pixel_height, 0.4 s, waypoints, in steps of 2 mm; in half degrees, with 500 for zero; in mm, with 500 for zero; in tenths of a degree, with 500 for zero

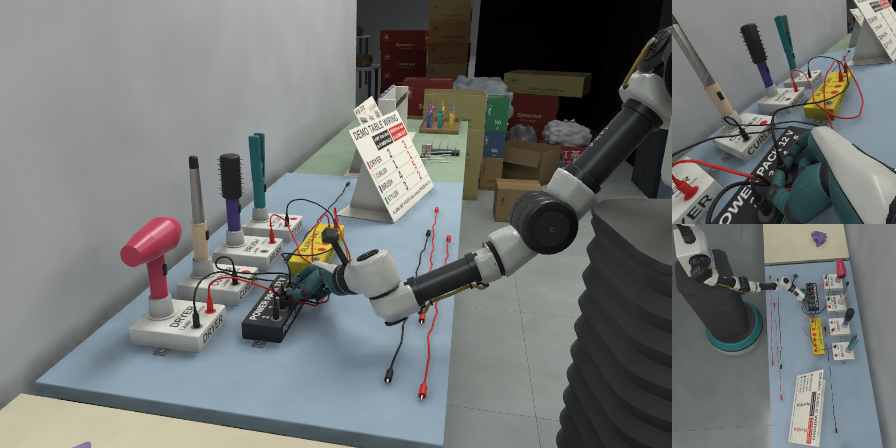R -98 537 1043, -80 59 -1, -3 -2 100, 0, tips 25 38 106, 18 58 110, 7 45 62, -10 43 56, -22 42 51. Base. Camera 1379, 0 34 94, 100 0 0

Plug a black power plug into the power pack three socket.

R289305412498499500500t496521484i505475482m500499501r500499500l501499500 B500500500
